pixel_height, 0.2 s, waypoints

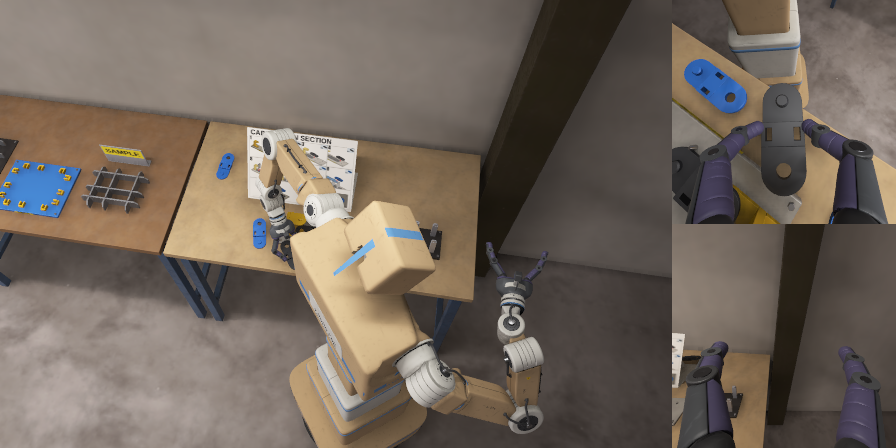R 476 1365 689, 24 7 97, 97 -8 -23, 126, tips 0 -74 146, 0 74 147. L -191 1845 922, 25 83 -49, -89 -1 -45, 43, tips 0 28 145, 0 -31 146. Base. Camera 1895, -1 87 50, 100 1 0

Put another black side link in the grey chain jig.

R516250530500500500500 L304253053501465500486t500466485i500549474 B500500500
